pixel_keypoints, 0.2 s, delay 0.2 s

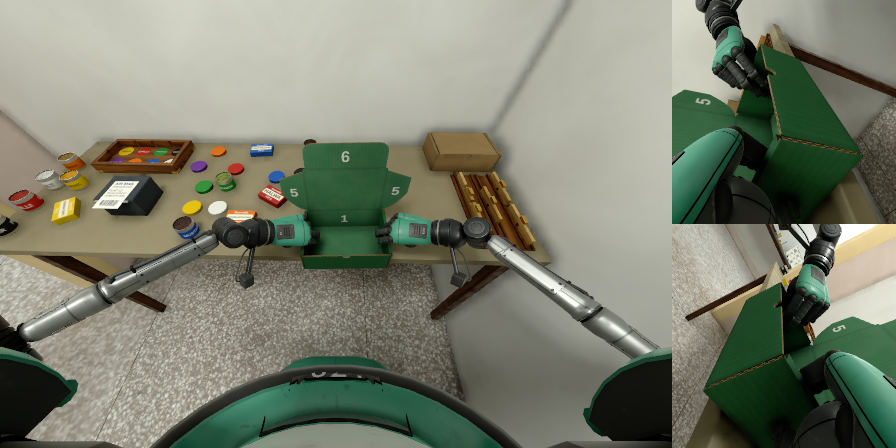R 138 43 624, -31 15 94, -94 -20 -28, 3, tips 12 39 121, 22 56 123, 6 58 125, -10 43 56, -22 41 51. L -84 43 629, 14 12 98, -99 10 13, 3, tips 15 -37 123, 20 -55 123, 8 -56 124, -10 -44 56, -22 -42 51. Base. Head 0 49. Camera 1345, 0 -60 -80

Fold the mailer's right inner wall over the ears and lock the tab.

R569516509549523509545522514t507514496i500496499m499488493r500500500l500500500 L456521513467525509472525511t506459476i500515493m497518489r500501500l500500500 B500500500 E499500
